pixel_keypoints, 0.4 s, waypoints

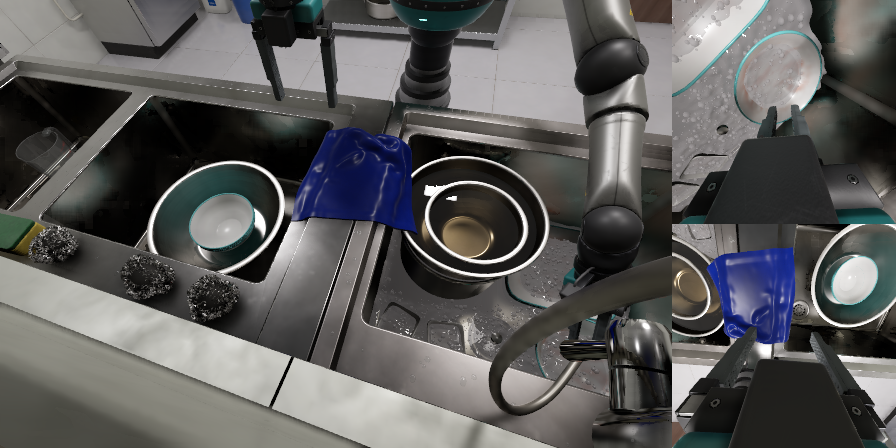R -49 -205 488, 9 51 85, -95 -22 23, 80. L 440 213 547, 16 90 41, 58 25 -78, 20. Camera 727, -9 -51 -85

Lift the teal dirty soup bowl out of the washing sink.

L742575574730656592710634587
